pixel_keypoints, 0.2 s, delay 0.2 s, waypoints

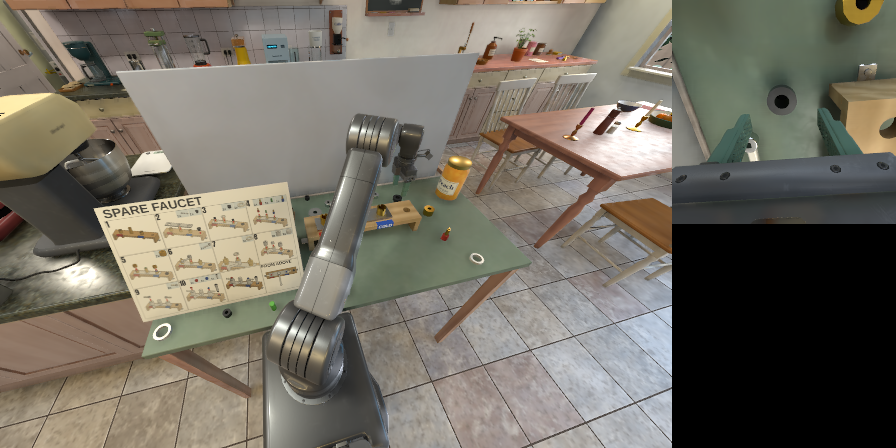R 269 -153 949, 0 70 71, 24 69 -68, 70. Base. Head -14 46. Camera 662, 0 -70 -72

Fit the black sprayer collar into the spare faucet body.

R568409506558437506567455507 B500500500 E497500
